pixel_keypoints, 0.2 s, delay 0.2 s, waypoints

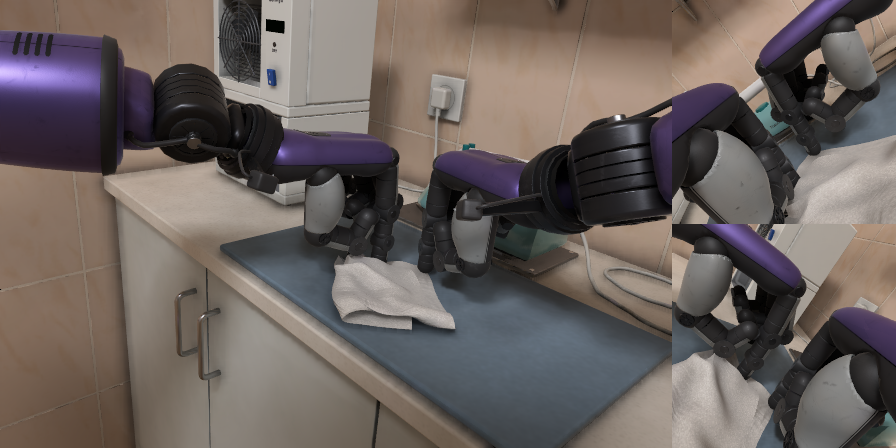R 135 53 793, -25 69 68, -16 -72 68, 0, tips 37 77 141, 30 83 218, 11 76 130, -17 70 116, -39 68 105. L 64 40 810, 32 79 52, -77 54 -35, 0, tips 36 -77 140, 32 -73 213, 11 -76 130, -18 -70 116, -39 -68 105. Camera 1204, 7 -93 -37

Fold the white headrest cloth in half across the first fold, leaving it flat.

R630464505599563505595547505t501500500i499501500m500500500r500500501l500500500 L522438507540546506553533508t500500500i499498501m500500500r500500500l500500501
